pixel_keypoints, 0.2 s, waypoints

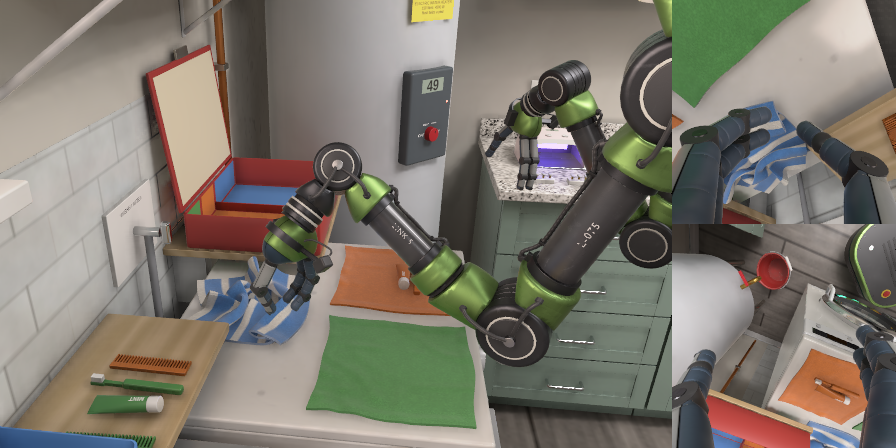R 384 -129 1317, -17 83 53, 31 56 -77, 126, tips 0 -75 146, 12 74 147, -12 74 147. L -88 125 949, -16 87 47, -76 19 -62, 24, tips 0 21 145, 12 -20 146, -12 -20 146. Base. Camera 628, 1 -91 -42

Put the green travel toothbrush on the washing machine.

R687339500652391500687438500i500500500m500500500 L430530473410637466433622475t500500500i500500500m500500500 B500500500
